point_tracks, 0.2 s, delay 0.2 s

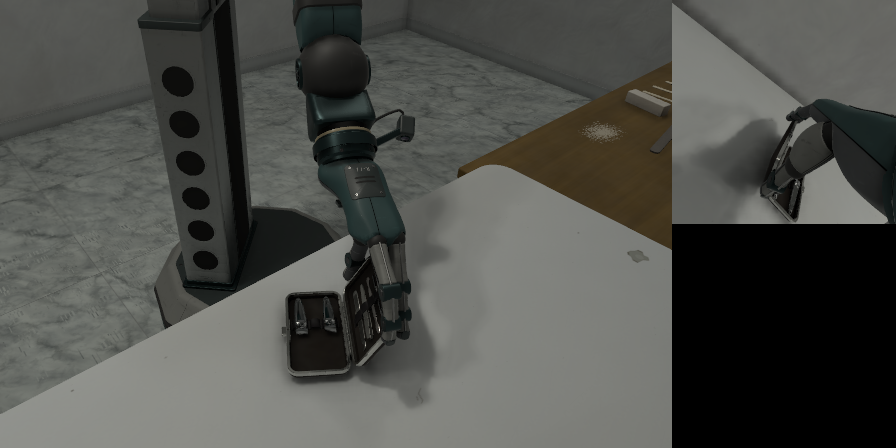R 38 73 574, -2 91 42, 27 41 -87, 96, tips 7 -5 124, 22 114 121, 5 122 117. Camera 451, 3 -79 -61
0: (377.0, 184.5, 0.524)
1: (354.6, 266.5, 0.625)
2: (391.0, 324.9, 0.523)
3: (0.007, -0.005, 0.124)
4: (0.022, 0.114, 0.121)
5: (0.005, 0.122, 0.117)

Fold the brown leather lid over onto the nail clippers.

0: (362.7, 184.3, 0.520)
1: (353.4, 267.9, 0.621)
2: (378.2, 325.5, 0.518)
3: (0.007, -0.002, 0.125)
5: (0.005, 0.119, 0.118)
